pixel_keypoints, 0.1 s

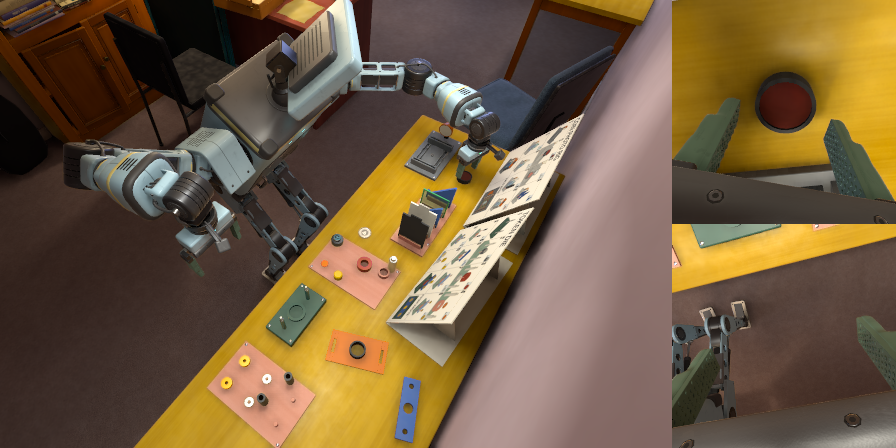R -272 65 902, 1 56 83, -58 68 -45, 110. L 472 -195 1411, 1 56 83, -82 47 -31, 68. Base. Camera 1112, -1 -56 -83

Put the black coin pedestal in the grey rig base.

R367497500 L638383502620427502637411501 B500500500
